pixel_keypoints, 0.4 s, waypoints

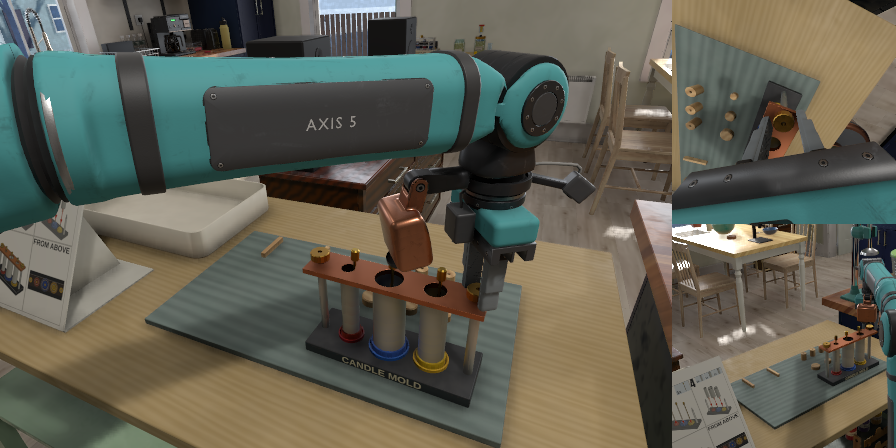R 173 78 502, 5 88 48, 14 47 -87, 35. Camera 489, -5 -88 -48

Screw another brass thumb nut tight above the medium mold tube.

R654459500634581484649607518
